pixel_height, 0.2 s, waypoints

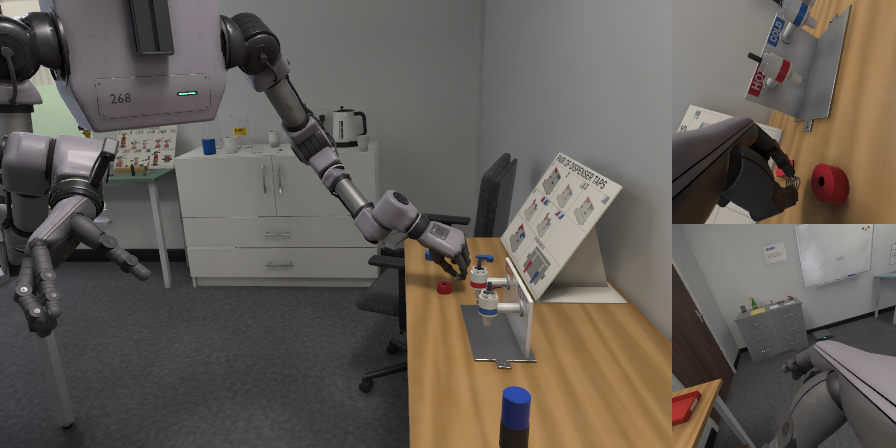R -287 236 530, 64 67 -38, -53 2 -85, 96, tips 15 -12 123, 26 105 124, 5 106 125, -16 106 122, -40 102 103. L 270 484 1106, 43 86 27, -74 16 65, 2, tips 14 -34 124, 21 -59 126, 5 -44 68, -11 -40 60, -27 -38 55. Base. Camera 525, -1 30 95, 100 5 0

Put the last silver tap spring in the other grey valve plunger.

R098291289 L461259086500500500498t501493498i500507498m500500499r500499499l500500500 B500500500
